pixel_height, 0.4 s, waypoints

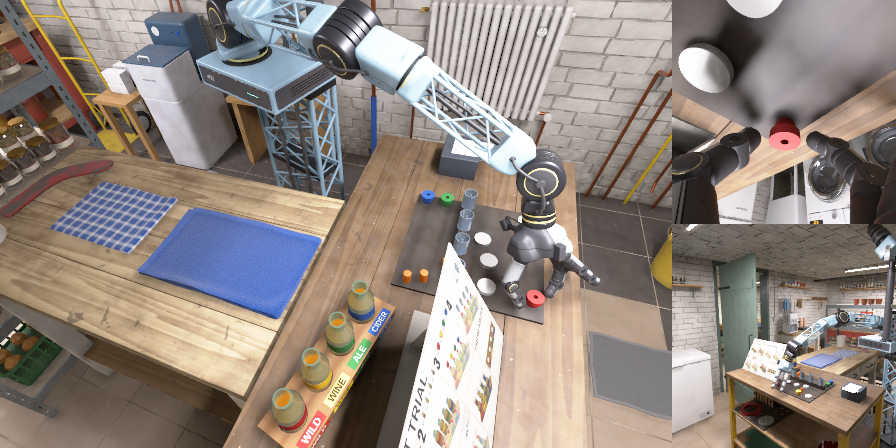R 380 733 426, 12 92 -38, 95 1 31, 51, tips 0 -38 175, 30 125 157, 0 36 178, -30 123 159. Base. Camera 776, -6 74 67, 100 8 0

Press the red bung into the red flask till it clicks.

R534293042500500500492t500505500i500499500m500494500r500502498 B500500500
